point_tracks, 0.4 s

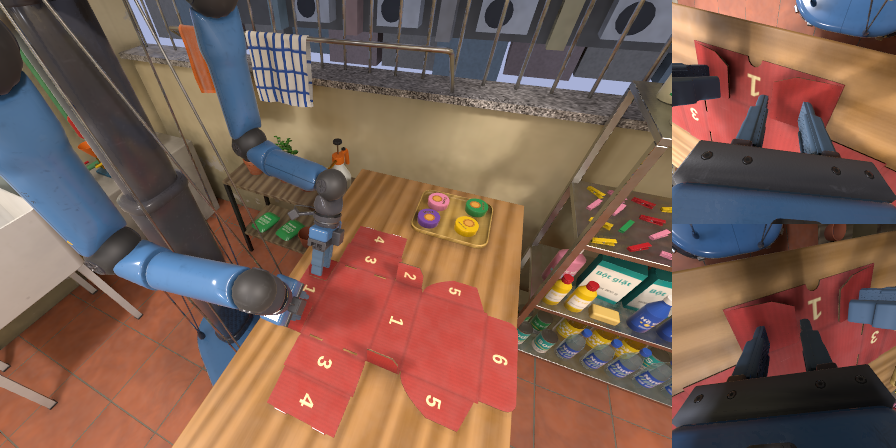R -90 194 721, 22 36 91, 35 -90 27, 40. L -39 112 800, -13 92 37, 39 -30 87, 39. Base. Camera 1574, -5 -70 -71
0: (277.4, 297.6, 0.612)
1: (292.4, 316.5, 0.713)
2: (302.0, 292.4, 0.729)
10: (325.4, 223.5, 0.755)
11: (324.8, 260.5, 0.825)
12: (315.1, 269.9, 0.774)
base: (0.000, 0.000, 0.000)

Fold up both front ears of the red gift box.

0: (276.6, 290.3, 0.591)
1: (291.7, 311.0, 0.692)
2: (301.8, 286.0, 0.708)
10: (325.9, 216.1, 0.734)
11: (325.1, 254.5, 0.805)
12: (315.1, 263.9, 0.753)
